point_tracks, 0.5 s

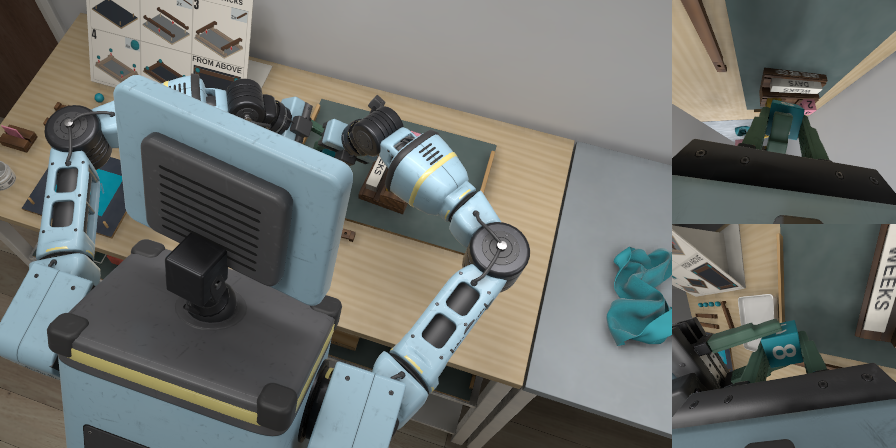R -15 -154 1370, -44 6 90, 86 31 40, 39. L -23 -161 1365, 71 31 63, 26 -95 19, 39. Base. Camera 1295, -2 -47 -88
0: (354.5, 139.0, 1.262)
1: (315.3, 144.1, 1.358)
2: (339.8, 154.2, 1.381)
10: (280.1, 122.0, 1.290)
11: (327.7, 132.7, 1.371)
12: (320.5, 158.9, 1.360)
base: (0.000, 0.000, 0.000)

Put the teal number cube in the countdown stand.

0: (354.5, 138.9, 1.262)
1: (323.5, 147.5, 1.365)
2: (331.8, 150.9, 1.373)
10: (279.7, 121.9, 1.289)
11: (328.4, 128.6, 1.372)
12: (319.0, 162.7, 1.358)
